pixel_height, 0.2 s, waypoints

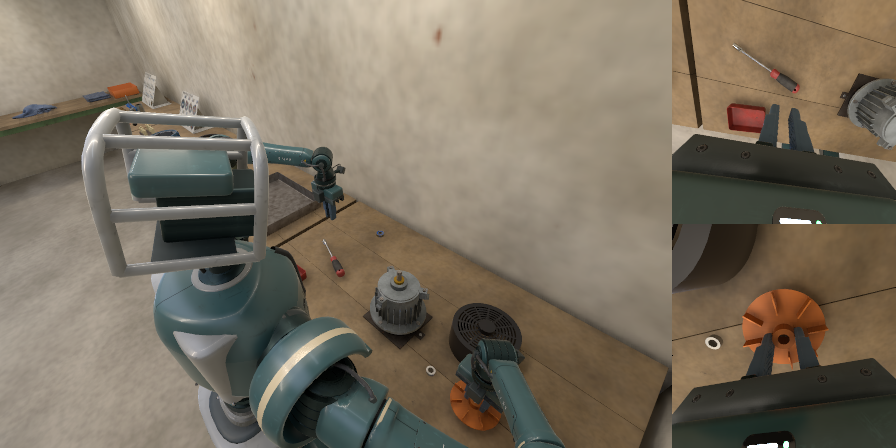R 263 819 320, -1 100 1, 63 1 -77, 29. L -77 614 848, 2 100 0, 65 -1 -76, 15. Base. Camera 869, -6 61 79, 100 10 0

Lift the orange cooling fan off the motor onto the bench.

R475405027500500500471 L330214255 B500500500
